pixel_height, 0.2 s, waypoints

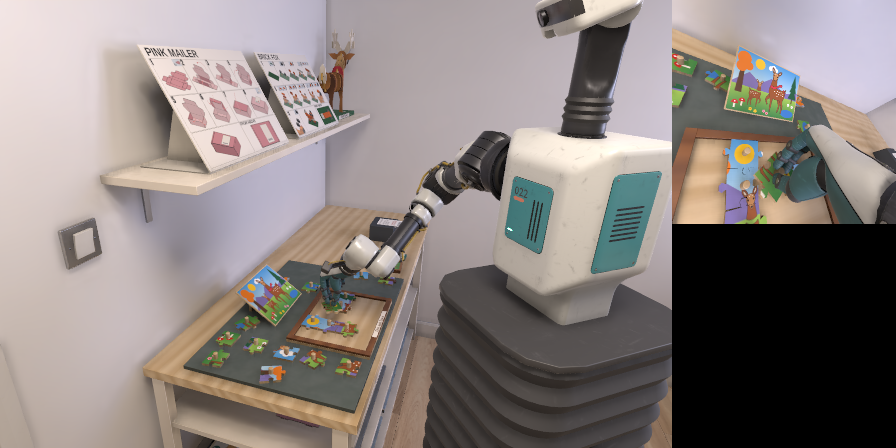R -5 655 1080, 0 100 0, -62 0 78, 4, tips 15 36 124, 23 54 126, 6 56 125, -10 41 60, -22 40 54. Base. Camera 742, 0 36 93, 100 -1 0

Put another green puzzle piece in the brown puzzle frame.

R335301086500510500496t500504499i499498499m500498499r500500500l501500501
